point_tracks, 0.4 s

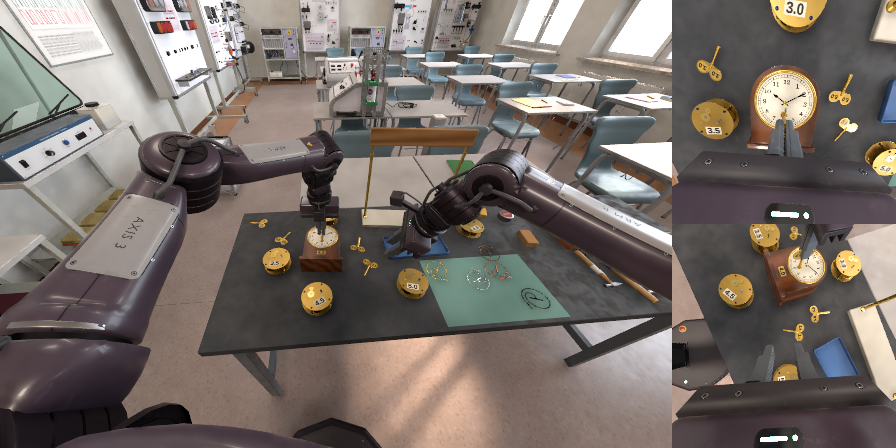R 142 59 575, -38 47 80, 28 -77 58, 28. L -47 21 722, 0 73 68, 100 1 -2, 1. Base. Camera 628, 0 -73 -68
0: (422.6, 224.2, 0.479)
1: (389.1, 253.8, 0.561)
2: (391.6, 238.2, 0.589)
10: (318.7, 199.5, 0.640)
11: (323.8, 229.4, 0.722)
12: (317.3, 229.3, 0.722)
base: (0.000, 0.000, 0.000)

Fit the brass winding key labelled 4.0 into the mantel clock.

0: (422.8, 224.2, 0.479)
1: (389.2, 253.8, 0.561)
2: (391.7, 238.2, 0.589)
10: (319.0, 201.3, 0.644)
11: (323.9, 230.8, 0.725)
12: (317.7, 230.7, 0.726)
